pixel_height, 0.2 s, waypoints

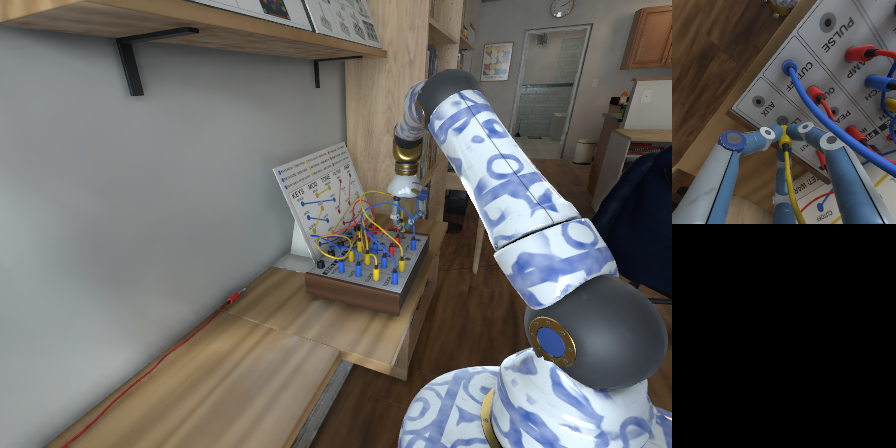R 173 363 836, -1 100 1, -97 -1 22, 7, tips 0 -10 145, 9 6 146, -11 6 146. Base. Camera 459, -2 39 92, 100 4 0

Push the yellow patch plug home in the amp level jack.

R402233067500500500527t500528480i465480467m535480466 B500500500
